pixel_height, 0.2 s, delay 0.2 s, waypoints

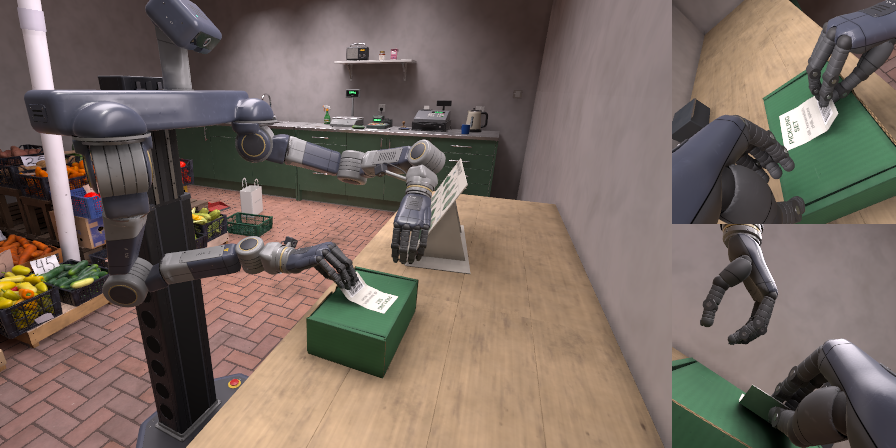R 35 388 707, 77 57 -29, 54 -82 -20, 0, tips 15 40 124, 21 52 126, 4 51 125, -12 47 122, -28 49 110. L 151 353 769, -5 100 -1, 35 3 94, 26, tips 15 -26 124, 21 -67 126, 4 -68 125, -13 -68 122, -28 -70 110. Base. Camera 503, 0 34 94, 100 -1 0

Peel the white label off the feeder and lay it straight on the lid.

R353274128500500500500t501509497i499494498m500498499r500501500l500501500 L400253151499499500501t500501500i500500501m500500500l500500500 B500500500
